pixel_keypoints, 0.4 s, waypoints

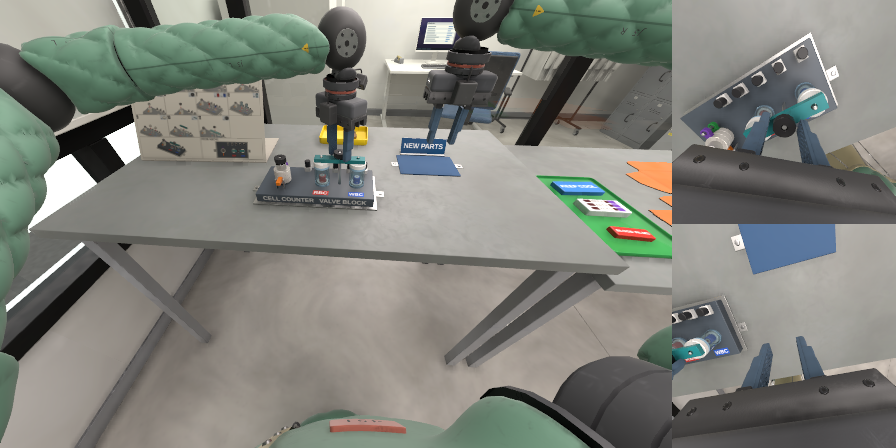R 232 -191 494, 0 72 69, 100 5 -6, 34. L 9 -172 539, 0 72 69, 68 50 -53, 39. Camera 1228, 0 -72 -69

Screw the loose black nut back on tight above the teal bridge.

R625273499 L498267416512370422486356439
